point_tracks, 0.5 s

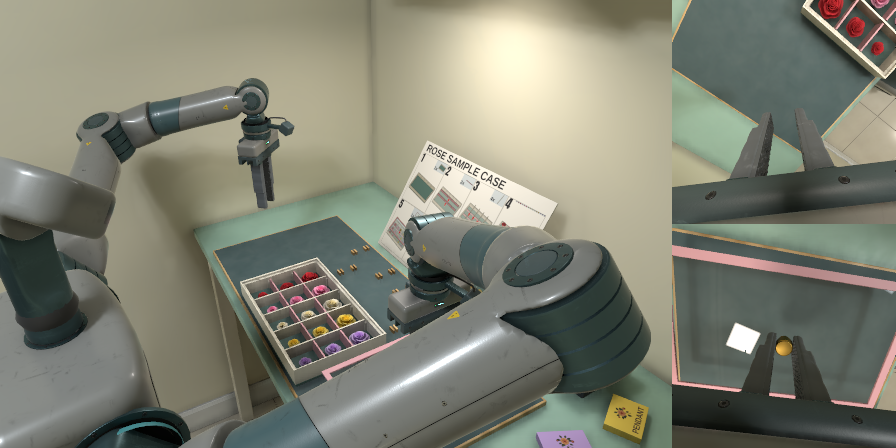R 154 246 873, 4 87 49, -88 26 -39, 21. L -175 -61 1265, 5 87 49, -31 48 -82, 30. Base. Camera 727, -5 -87 -49
0: (427.7, 310.8, 0.814)
1: (433.9, 361.0, 0.881)
2: (414.6, 369.9, 0.865)
10: (259.1, 153.5, 1.206)
11: (260.5, 203.0, 1.245)
12: (269.0, 194.2, 1.286)
base: (0.000, 0.000, 0.000)

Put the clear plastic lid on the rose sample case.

0: (394.0, 281.0, 0.844)
1: (398.1, 330.8, 0.913)
2: (388.0, 340.6, 0.893)
10: (259.1, 153.5, 1.207)
11: (260.5, 203.0, 1.245)
12: (269.0, 194.3, 1.286)
